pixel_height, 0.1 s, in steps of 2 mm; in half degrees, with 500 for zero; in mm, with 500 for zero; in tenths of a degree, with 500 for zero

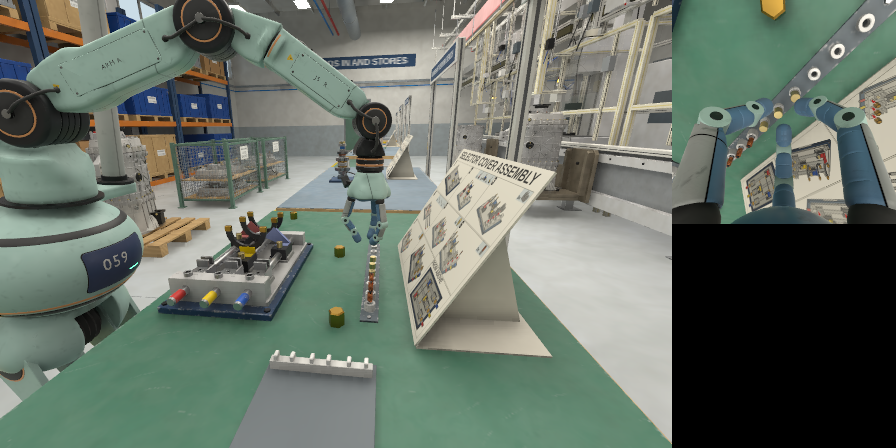R 68 240 681, -2 100 -1, 100 2 5, 26, tips 0 -21 147, 18 10 146, -18 10 147. Base. Camera 1120, 0 29 96, 100 2 0

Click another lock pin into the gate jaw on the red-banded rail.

R372241432500502498499t500500499i500500500m500500500 B500500500
